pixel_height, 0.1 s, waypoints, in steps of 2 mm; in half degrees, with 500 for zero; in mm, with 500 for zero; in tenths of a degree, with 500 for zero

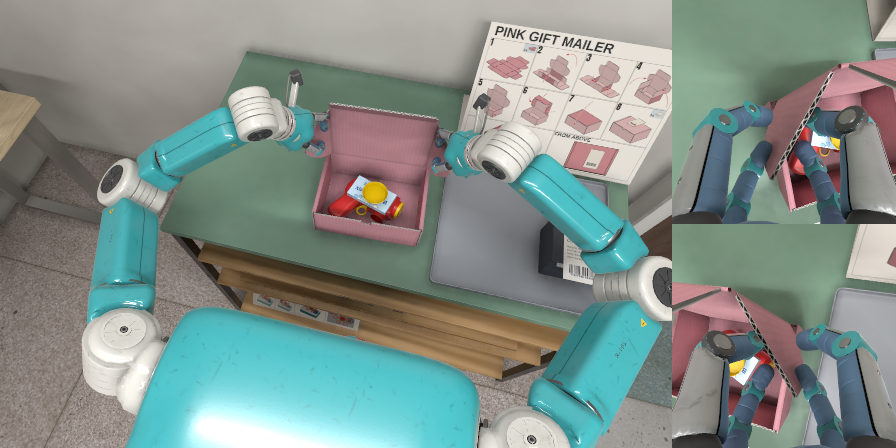R 204 702 498, -20 80 56, 59 56 -59, 31, tips 0 -23 124, 22 0 123, 0 22 123, -21 0 123. L -59 707 552, 39 81 44, 78 -55 32, 31, tips 0 22 123, 21 0 123, 0 -22 123, -22 0 123. Base. Camera 1723, -2 90 44, 100 2 0

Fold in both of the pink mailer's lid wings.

R431154509501570508497t500501499i499500500m500500500r500500500 L326139507498430492497t500498500i499500500m500501501 B500500500
